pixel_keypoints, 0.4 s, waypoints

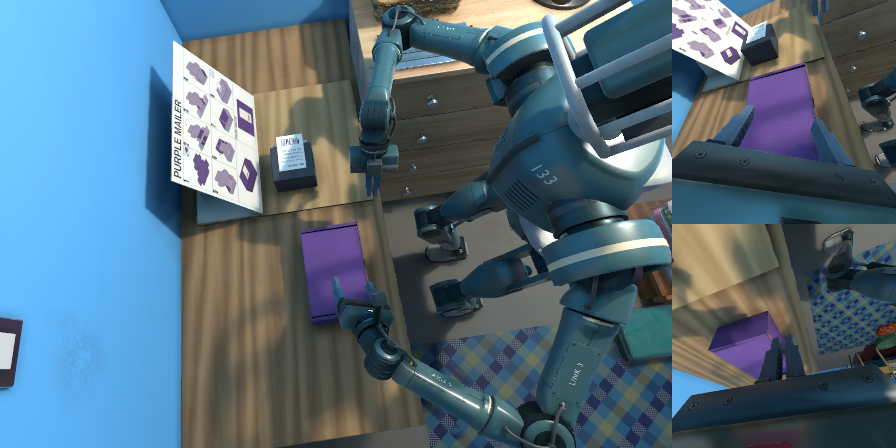R 92 -84 976, 4 71 70, 100 -3 -2, 7. L 40 144 910, -24 -55 80, 90 19 40, 80. Base. Camera 1822, -5 -35 -94

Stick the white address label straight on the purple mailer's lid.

R528386496513443505540434514 L524653501528596497488602511 B500500500
